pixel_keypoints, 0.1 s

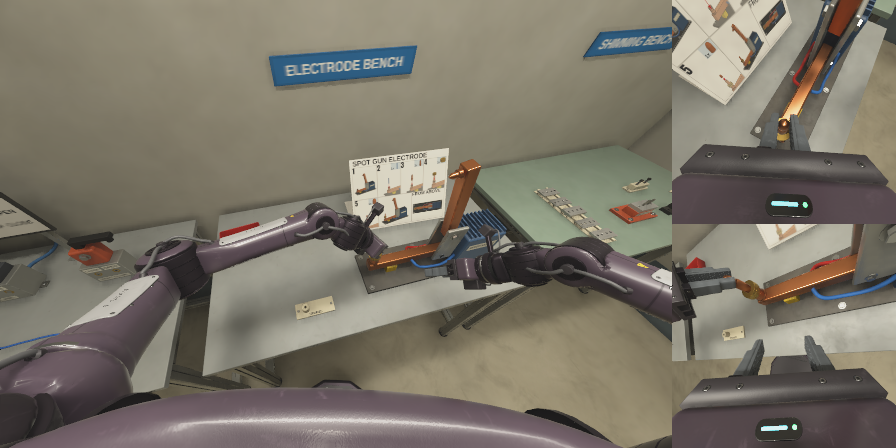R 282 136 617, -46 26 85, 89 13 44, 58. L 132 59 700, 50 18 85, 63 60 -50, 15. Base. Head 2 50. Camera 769, 0 -64 -77

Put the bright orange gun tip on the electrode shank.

R644566500 L525521504543531509539525498 B500500500
